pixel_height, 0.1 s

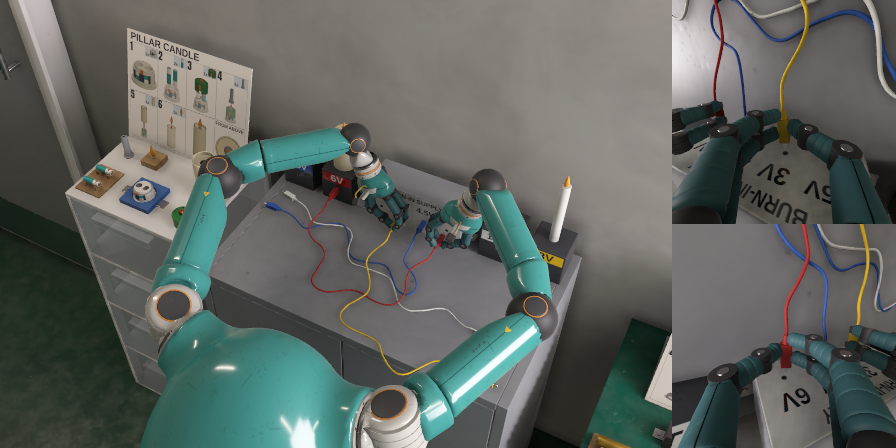R 195 1377 1247, -33 92 21, -84 -38 38, 5, tips 0 -10 144, 12 12 146, -12 14 146. L 90 1375 1307, 36 91 -19, -74 41 53, 6, tips 0 12 144, 12 -11 146, -12 -11 147. Base. Camera 1424, -2 72 69, 100 3 0

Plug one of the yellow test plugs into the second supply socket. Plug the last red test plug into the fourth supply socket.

R441239047499502501495t500519491i500484493m500486494 L393220049500501501494t500482491i500516493m500517492 B500500500
